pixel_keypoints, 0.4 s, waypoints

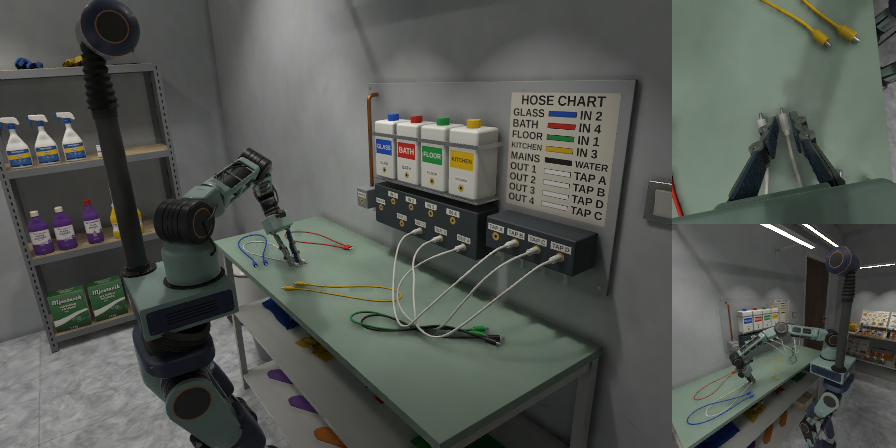R -161 132 1750, 41 91 -5, -68 27 -69, 23. Base. Camera 700, -6 -95 -32

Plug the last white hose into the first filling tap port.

R444508500460549498454553503 B500500500
